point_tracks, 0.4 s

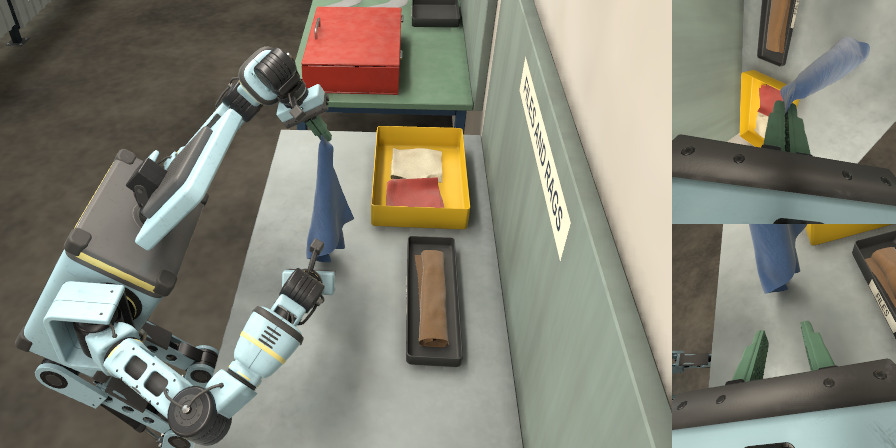R -50 118 1538, 9 -7 99, 100 4 -8, 40. L -26 -207 1566, 51 62 59, -86 32 40, 2. Base. Camera 1276, -3 -76 -65
0: (306.7, 282.4, 1.418)
1: (300.6, 273.4, 1.540)
2: (326.3, 274.5, 1.535)
10: (296.3, 98.0, 1.495)
11: (320.2, 137.0, 1.571)
12: (328.1, 133.5, 1.562)
base: (0.000, 0.000, 0.000)

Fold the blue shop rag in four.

0: (306.7, 282.5, 1.418)
1: (300.5, 273.5, 1.540)
2: (326.2, 274.6, 1.535)
10: (296.3, 97.4, 1.494)
11: (320.5, 136.3, 1.570)
12: (327.9, 133.1, 1.561)
